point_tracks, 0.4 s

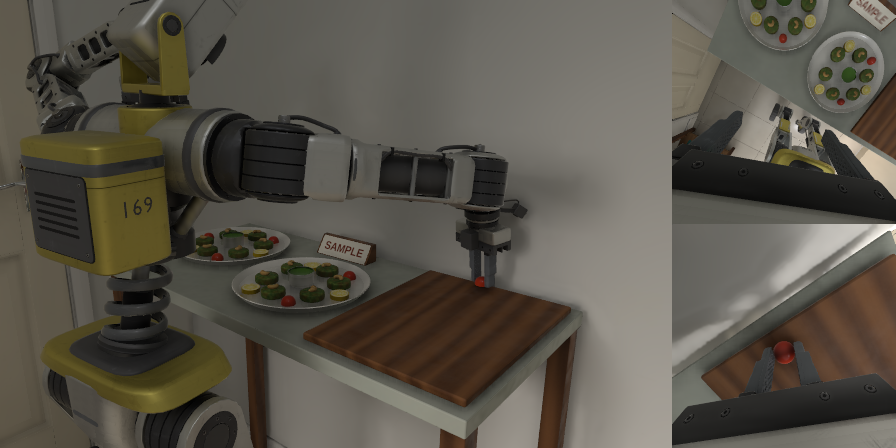R 306 112 1166, 10 94 32, 48 24 -84, 28. L -338 -167 1086, 6 92 40, 92 10 -37, 110. Base. Camera 462, 0 -96 -27
0: (481.2, 222.7, 1.127)
1: (473.9, 273.2, 1.186)
2: (490.3, 280.7, 1.145)
10: (148.7, 73.8, 1.038)
11: (188.2, 138.5, 1.061)
12: (134.2, 135.5, 1.110)
base: (0.000, 0.000, 0.000)

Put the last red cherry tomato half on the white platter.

0: (481.8, 213.4, 1.122)
1: (474.6, 264.8, 1.181)
2: (490.7, 271.8, 1.141)
